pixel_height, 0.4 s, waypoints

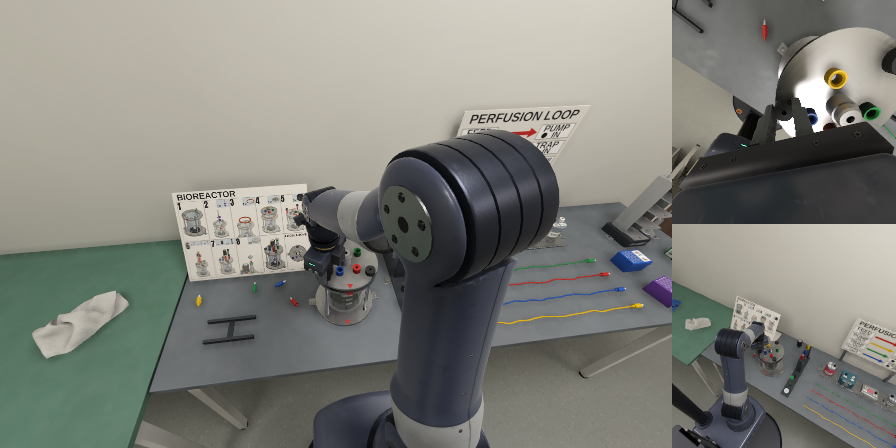R -25 554 396, 0 100 0, 46 0 89, 24. Base. Head -7 44. Camera 763, 0 69 72, 100 0 0

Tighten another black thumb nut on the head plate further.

R325273209500500500515 B500500500
